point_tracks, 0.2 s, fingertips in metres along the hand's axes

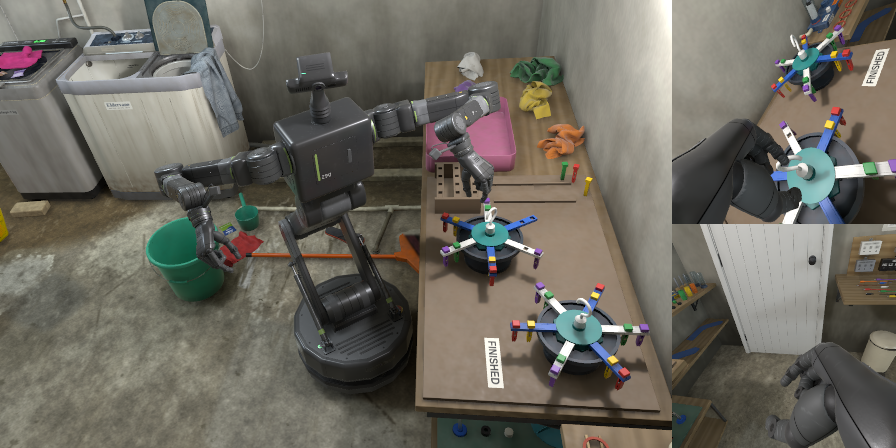R -289 107 1569, 71 63 32, -27 66 -70, 23, tips 14 20 124, 15 74 125, 7 43 74, -10 41 66, -21 40 60. L 418 -84 1671, 12 75 65, -72 -38 57, 17, tips 15 -24 125, 15 -69 126, 6 -43 74, -10 -41 66, -21 -39 60. Base. Camera 1352, -12 -74 -66
0: (198.5, 234.6, 1.531)
1: (235.2, 255.7, 1.584)
2: (229.0, 266.6, 1.554)
3 thumb: (0.014, 0.020, 0.124)
4 index: (0.015, 0.074, 0.125)
5 middle: (0.007, 0.043, 0.074)
6 ring: (-0.010, 0.041, 0.066)
7 little: (-0.021, 0.040, 0.060)
10: (476.6, 162.2, 1.593)
11: (469.5, 192.9, 1.682)
12: (480.2, 197.3, 1.660)
13 thumb: (0.015, -0.024, 0.125)
14 index: (0.015, -0.069, 0.126)
15 middle: (0.006, -0.043, 0.074)
16 ring: (-0.010, -0.041, 0.066)
17 little: (-0.021, -0.039, 0.060)
base: (0.000, 0.000, 0.000)

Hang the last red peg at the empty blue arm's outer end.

0: (198.7, 234.3, 1.531)
1: (235.4, 255.5, 1.585)
2: (229.2, 266.4, 1.554)
5 middle: (0.007, 0.043, 0.075)
10: (490.5, 154.0, 1.617)
11: (482.4, 185.2, 1.704)
12: (494.1, 188.1, 1.686)
13 thumb: (0.015, -0.023, 0.125)
17 little: (-0.022, -0.039, 0.059)
